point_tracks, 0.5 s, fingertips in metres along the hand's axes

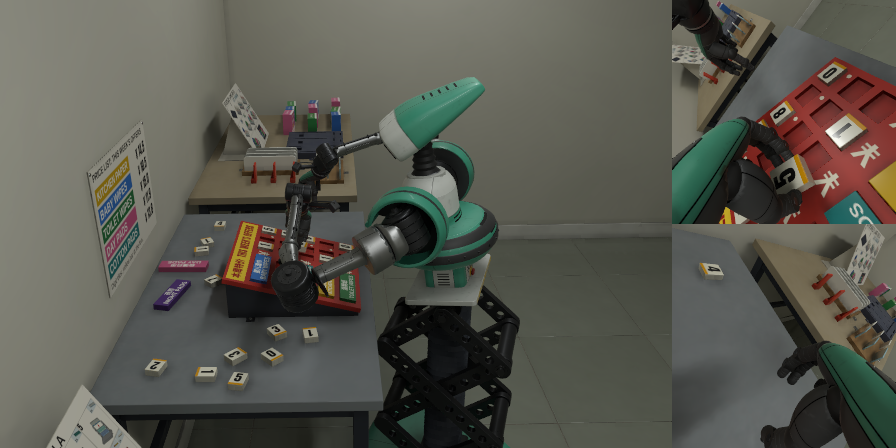R -93 -71 2234, 1 92 40, -51 -34 79, 56, tips 15 11 124, 24 83 125, 6 83 125, -10 40 66, -22 39 59. L -107 56 1948, -16 91 39, -11 38 -92, 31, tips 15 -24 124, 24 -70 125, 7 -70 125, -10 -43 56, -22 -42 51. Base. Camera 967, -2 -91 -41
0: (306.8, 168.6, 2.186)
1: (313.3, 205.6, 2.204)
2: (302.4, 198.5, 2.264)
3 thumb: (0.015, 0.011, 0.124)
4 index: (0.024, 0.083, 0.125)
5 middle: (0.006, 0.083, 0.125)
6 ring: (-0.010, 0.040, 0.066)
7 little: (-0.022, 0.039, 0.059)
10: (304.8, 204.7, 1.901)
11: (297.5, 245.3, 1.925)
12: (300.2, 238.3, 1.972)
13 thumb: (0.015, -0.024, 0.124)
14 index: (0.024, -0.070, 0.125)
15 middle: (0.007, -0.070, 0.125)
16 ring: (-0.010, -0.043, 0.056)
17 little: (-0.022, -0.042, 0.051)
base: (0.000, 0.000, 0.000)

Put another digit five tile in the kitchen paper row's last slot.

0: (306.9, 168.6, 2.186)
1: (313.3, 205.7, 2.204)
2: (302.5, 198.6, 2.265)
3 thumb: (0.015, 0.012, 0.124)
5 middle: (0.006, 0.082, 0.125)
7 little: (-0.021, 0.039, 0.059)
10: (333.7, 198.7, 2.012)
11: (325.1, 235.8, 2.042)
12: (325.5, 231.1, 2.075)
13 thumb: (0.016, -0.041, 0.120)
14 index: (0.023, -0.062, 0.123)
15 middle: (0.006, -0.063, 0.123)
17 little: (-0.021, -0.041, 0.051)
